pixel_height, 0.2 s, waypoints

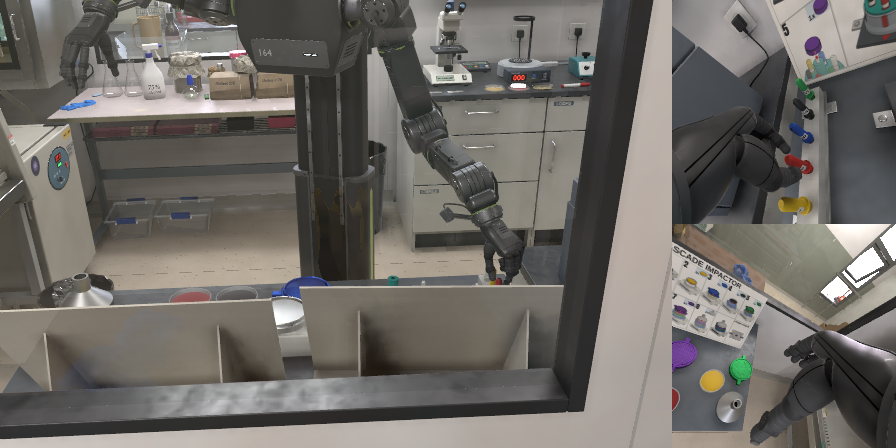R -459 254 1231, 0 100 0, -39 0 -92, 81, tips 13 -10 103, 18 89 104, 3 90 105, -11 90 102, -24 88 86. L 309 659 1133, 0 100 0, -60 0 80, 10, tips 13 -23 105, 13 -55 105, 5 -37 62, -8 -34 56, -18 -33 50. Base. Camera 718, -1 42 91, 100 3 0

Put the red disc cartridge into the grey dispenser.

R096076465500500500500 L498279056499501500500t500500500i500500500m500500500r500499500l501500499 B501499500
